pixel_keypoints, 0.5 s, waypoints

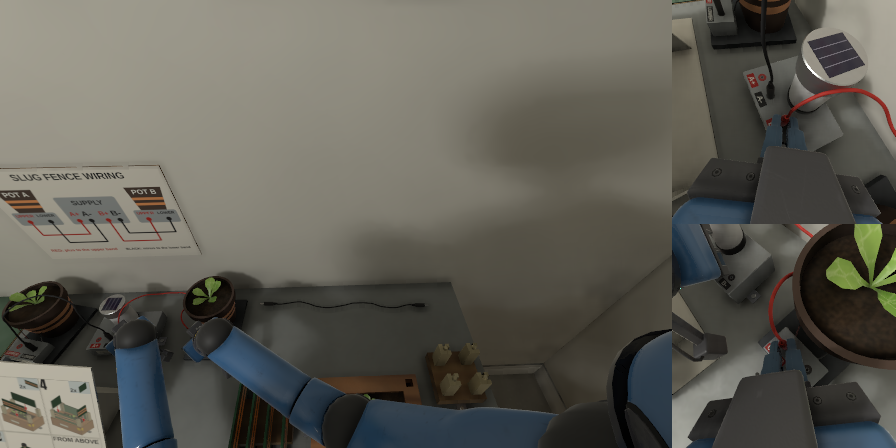R -360 308 791, -51 34 79, 55 -58 60, 11. L -555 303 800, -59 28 76, 51 -60 62, 11. Base. Camera 1683, 0 -72 -69

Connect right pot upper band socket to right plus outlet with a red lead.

R372669505361678509368668501 L297667504298663500291673508 B500500500
